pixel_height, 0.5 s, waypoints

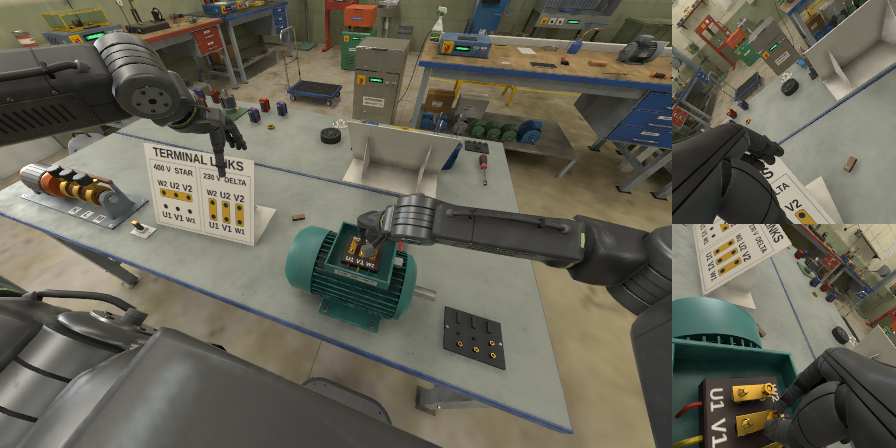R 73 444 314, 0 100 0, -44 0 90, 0, tips 13 30 104, 13 49 106, 6 37 56, -8 35 50, -18 34 45. L -219 274 412, 0 100 0, -12 0 -99, 81, tips 13 10 103, 18 -89 104, 3 -90 105, -11 -90 102, -24 -88 86. Base. Camera 677, 0 77 64, 100 0 0

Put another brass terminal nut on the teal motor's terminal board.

R365242234500500500509t500495500i499506500m500500501r500500501l501500502 L231157404 B500500500
